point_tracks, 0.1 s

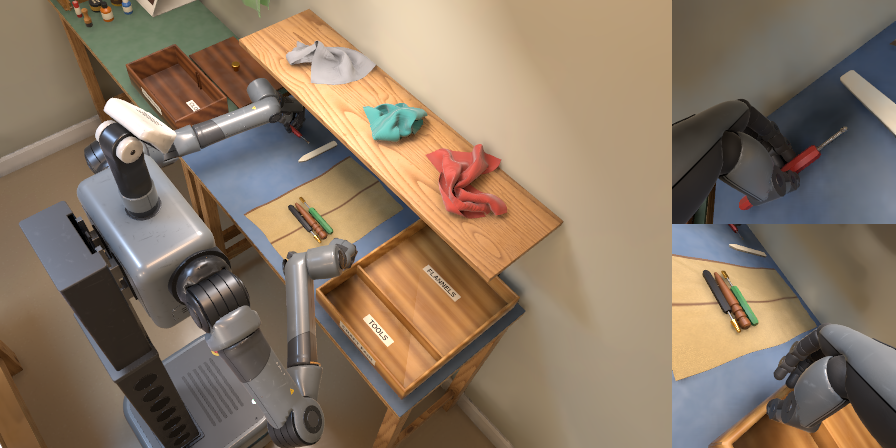R -3 112 1530, -4 57 82, 41 -74 53, 23, tips 17 27 124, 25 67 125, 6 67 125, -14 67 121. L -140 -319 1912, -5 57 82, -75 52 -41, 10, tips 17 -31 123, 24 -58 124, 6 -58 124, -13 -55 120. Base. Camera 2259, 5 -57 -82
0: (335.7, 240.9, 1.431)
1: (330.4, 272.1, 1.518)
2: (337.1, 259.3, 1.542)
3: (0.017, 0.027, 0.124)
4: (0.025, 0.067, 0.125)
5: (0.006, 0.067, 0.125)
6: (-0.014, 0.067, 0.121)
10: (292.0, 98.8, 1.814)
11: (288.8, 128.0, 1.906)
12: (295.9, 123.9, 1.918)
13: (0.017, -0.031, 0.123)
14: (0.024, -0.058, 0.124)
15: (0.006, -0.058, 0.124)
16: (-0.013, -0.055, 0.120)
base: (0.000, 0.000, 0.000)

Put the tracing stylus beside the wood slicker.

0: (335.7, 241.0, 1.431)
1: (330.3, 272.2, 1.518)
2: (337.0, 259.3, 1.541)
5: (0.006, 0.066, 0.125)
6: (-0.015, 0.067, 0.121)
10: (291.7, 96.3, 1.801)
11: (289.7, 125.1, 1.896)
12: (294.5, 122.4, 1.904)
13: (0.018, -0.045, 0.119)
14: (0.024, -0.051, 0.122)
15: (0.006, -0.054, 0.123)
16: (-0.013, -0.054, 0.120)
